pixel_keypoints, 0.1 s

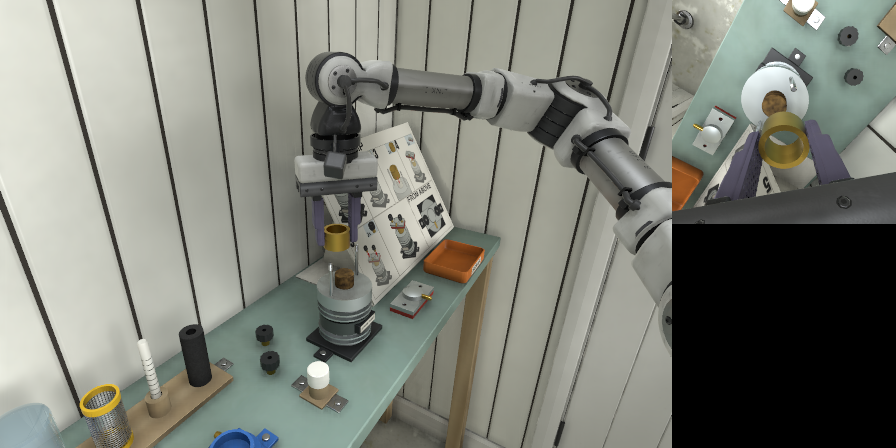R 1 16 608, 1 91 41, -97 10 -20, 40. Camera 445, -2 -91 -41

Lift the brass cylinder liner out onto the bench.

R481411550498518544467523548
